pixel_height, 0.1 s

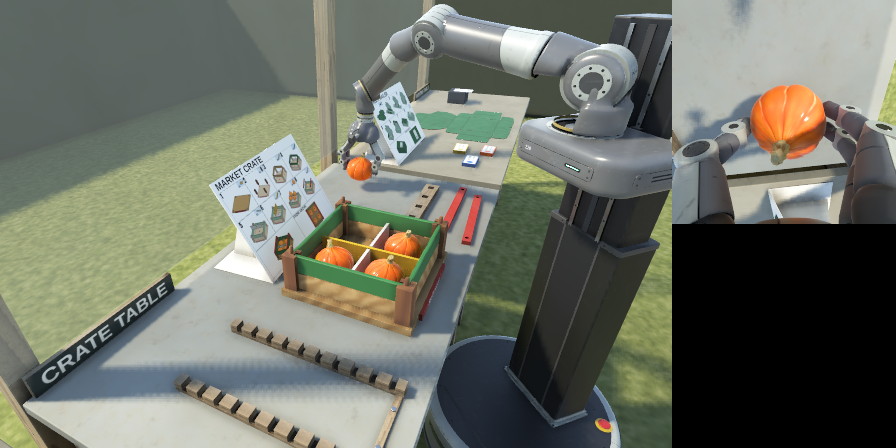R 88 588 1439, -4 100 5, -83 -6 56, 91, tips 0 -54 177, 30 57 178, 0 60 178, -30 125 157. Base. Camera 677, -1 51 86, 100 2 0

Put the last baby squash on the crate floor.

R361151149500505500485t500518498i500488500m500487500r500499500 B500500500
